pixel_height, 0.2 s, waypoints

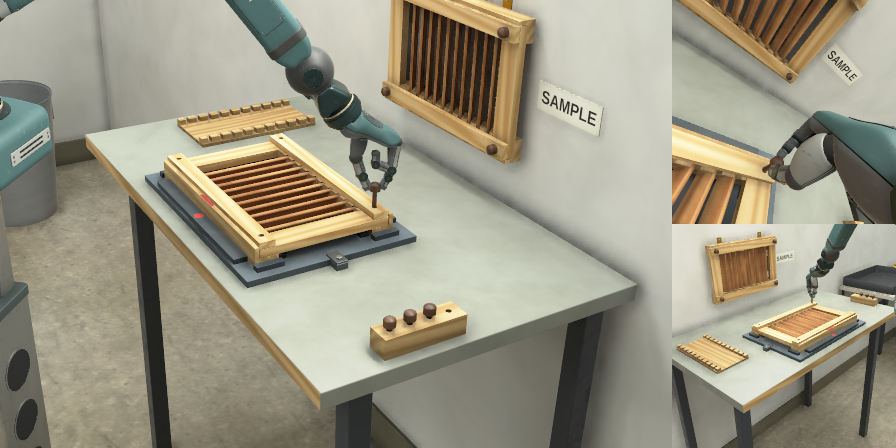R 76 674 1459, 0 100 1, 99 0 17, 5, tips 15 33 124, 16 60 125, 7 45 62. Base. Camera 763, 1 46 89, 100 -1 0

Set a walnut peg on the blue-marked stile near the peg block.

R375184086500500500495t501515495i502485495m500500500 B500500500
